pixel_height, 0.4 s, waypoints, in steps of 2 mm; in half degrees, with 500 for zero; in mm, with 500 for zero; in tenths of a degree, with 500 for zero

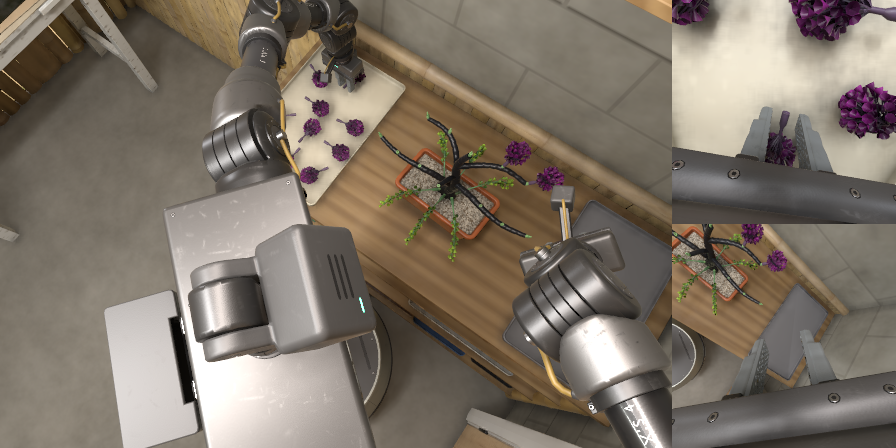R 309 690 166, 38 84 40, 86 -48 18, 36. L -18 1214 774, 9 99 -7, -75 11 65, 27. Base. Camera 1983, -4 96 28, 100 4 0

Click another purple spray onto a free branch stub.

R567245646 L345083385501500501473 B500500500
